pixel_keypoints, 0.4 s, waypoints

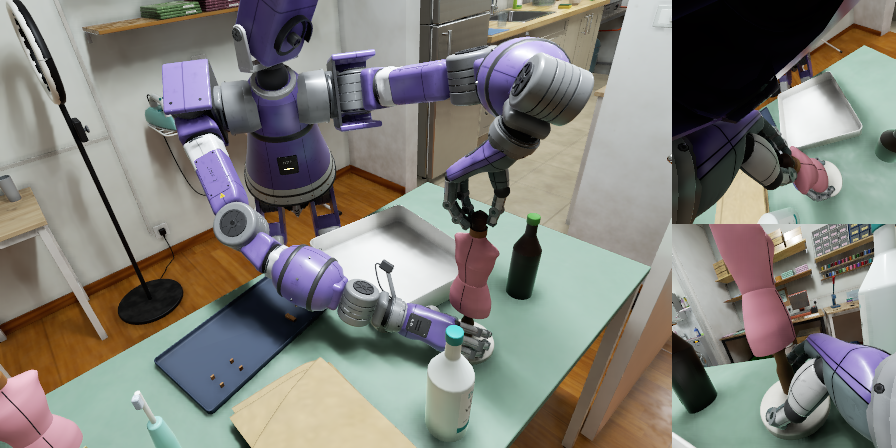R 256 202 801, 80 24 56, 52 21 -83, 63, tips 15 9 124, 21 87 125, 4 87 125, -12 87 121. L 228 -12 653, 21 88 43, 72 16 -68, 18, tips 16 -29 124, 21 -63 126, 3 -62 125, -13 -57 122. Base. Camera 661, -9 -83 -55

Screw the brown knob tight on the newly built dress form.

R586649509611645510646673504t481494496i500500500m500500500r499501500 L639379502655493494632484505t500501500i500499500m500499500r500499500 B500500500
